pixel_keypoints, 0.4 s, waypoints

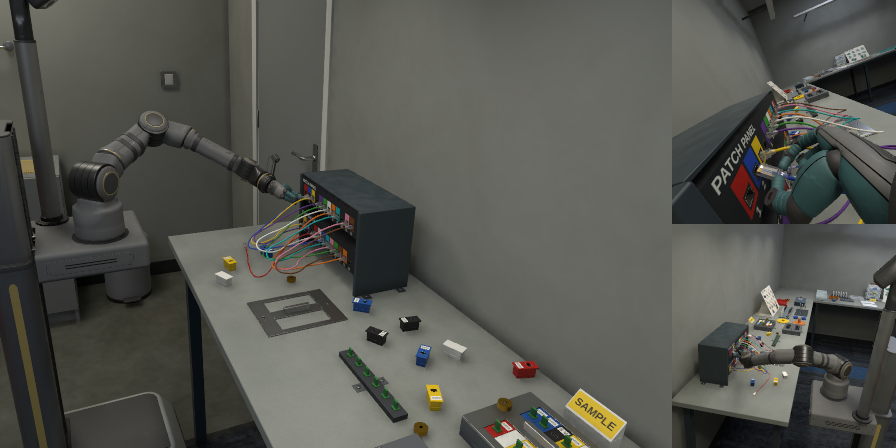R -101 -74 1640, 89 39 23, 9 36 -93, 3, tips 15 28 90, 17 47 92, 5 38 52. Base. Camera 706, 5 -93 -36

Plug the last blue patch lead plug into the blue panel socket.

R434431496466462498467464503t501507496i501492495m500499501 B500500500
